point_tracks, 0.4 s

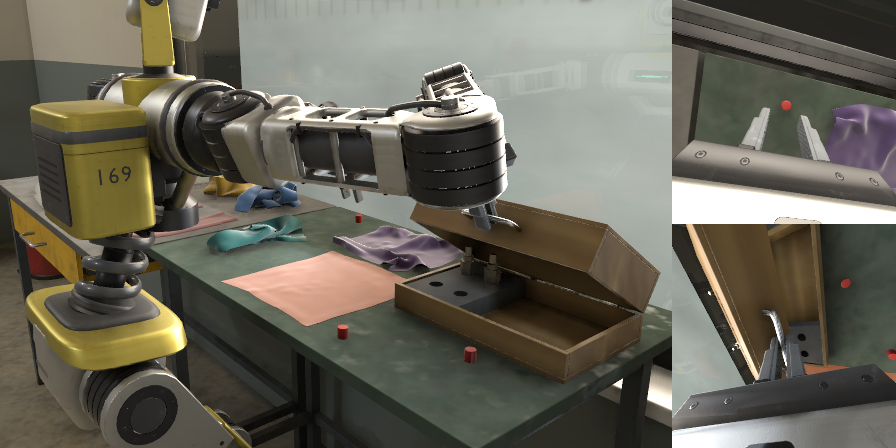R 220 -8 937, 35 79 50, -71 57 -41, 8. L 40 -72 1583, 25 85 46, 62 22 -75, 40. Base. Camera 1207, -1 -96 -28
0: (464.8, 147.8, 0.877)
1: (490.9, 212.2, 0.942)
2: (479.3, 223.0, 0.931)
10: (339.2, 150.1, 1.528)
11: (359.0, 196.3, 1.561)
12: (343.7, 191.8, 1.606)
base: (0.000, 0.000, 0.000)

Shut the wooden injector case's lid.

0: (450.3, 179.3, 0.873)
1: (476.4, 242.4, 0.938)
2: (465.6, 252.5, 0.928)
10: (339.1, 150.1, 1.529)
11: (358.9, 196.3, 1.561)
12: (343.6, 191.8, 1.606)
